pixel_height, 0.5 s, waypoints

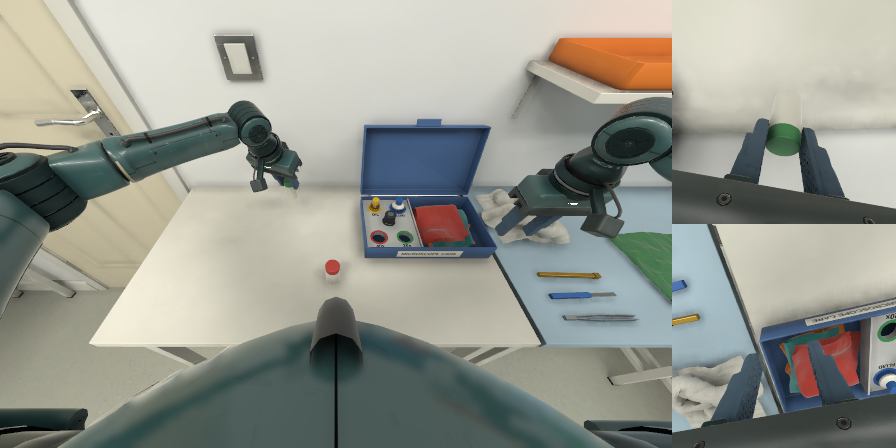R 349 331 286, -1 99 14, -100 -1 0, 44. L -126 376 489, 15 92 37, -93 0 37, 29. Base. Head 0 48. Camera 493, 0 74 67, 100 0 0

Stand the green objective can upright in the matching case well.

R516228162 L352200131500525500497 B500500500 E499500
